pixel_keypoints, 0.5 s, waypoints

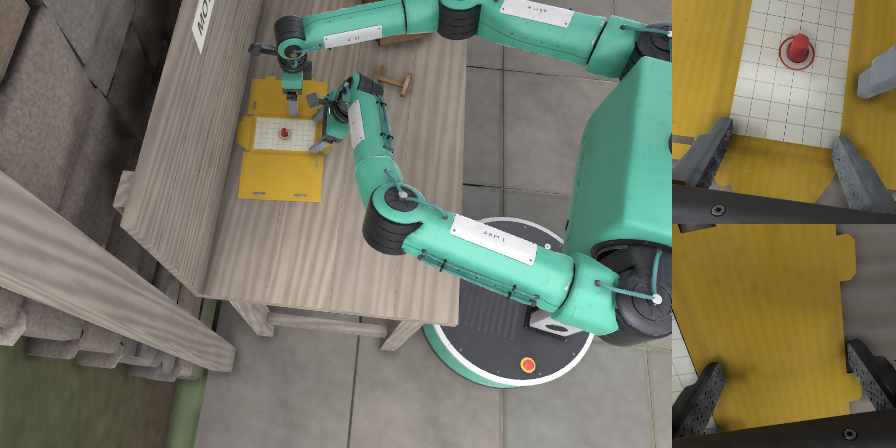R -105 -338 1340, -3 36 93, 4 -93 37, 98. L -50 -227 1296, -53 27 81, 5 -94 35, 80. Base. Camera 1154, 2 -35 -94

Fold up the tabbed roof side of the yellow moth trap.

R455262498457335498459283497 L503333505480338506478394504 B500500500
